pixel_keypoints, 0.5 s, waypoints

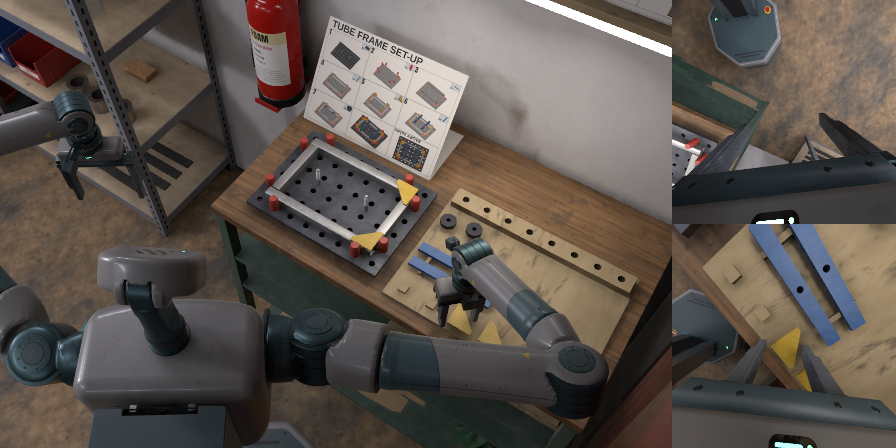R 282 217 1628, 2 57 82, 98 -16 8, 66. L -513 -72 1605, 2 57 82, -100 3 1, 128. Base. Camera 1510, -2 -56 -82

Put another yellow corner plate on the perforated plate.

R626603503612642504628638502 L260401500243453500308450500 B500500500
